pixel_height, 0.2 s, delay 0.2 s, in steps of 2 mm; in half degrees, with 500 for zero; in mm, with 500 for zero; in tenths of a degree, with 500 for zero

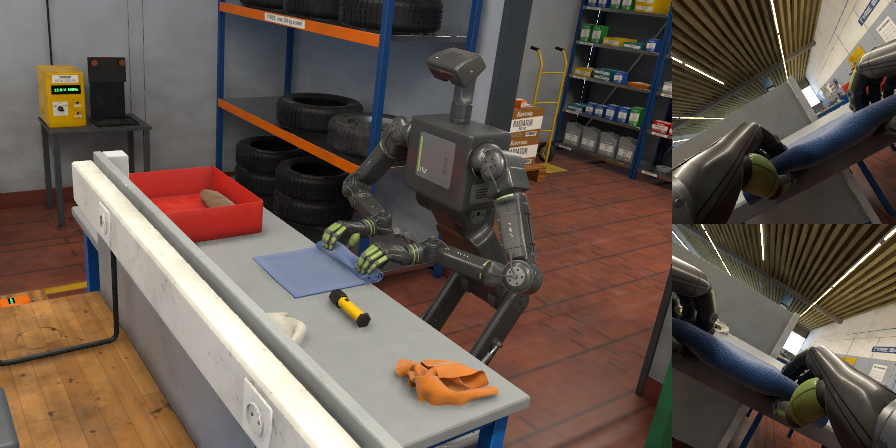R 58 804 1881, -54 64 -54, -55 -76 -34, 21, tips 15 31 123, 21 66 124, 4 68 125, -13 66 122, -27 67 109. L 141 803 1755, -72 65 -24, 56 75 35, 15, tips 15 -31 125, 21 -60 126, 4 -61 126, -13 -59 122, -28 -61 109. Base. Camera 1670, 3 36 93, 100 -8 0

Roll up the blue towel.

R332247437511500482479t501510497i500493499m500494499r500495500l500497500 L361266438511500483485t501488497i500508498m500506498r500507499l501508500 B500500500
